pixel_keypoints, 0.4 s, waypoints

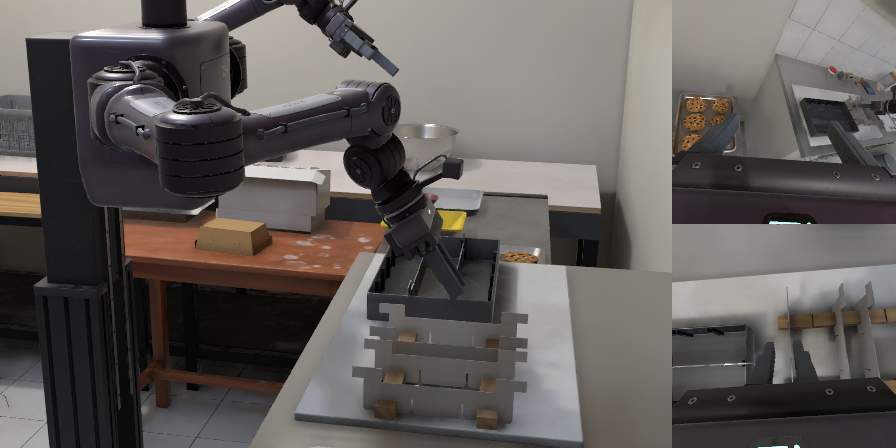R 165 83 1298, 54 83 15, -18 29 -94, 22. L 91 -332 1911, 64 65 -41, -44 -13 -89, 110. Base. Camera 554, 0 -96 -29

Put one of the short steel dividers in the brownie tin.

R570498500617598498615614498 L506208500530243500556270500 B500500500
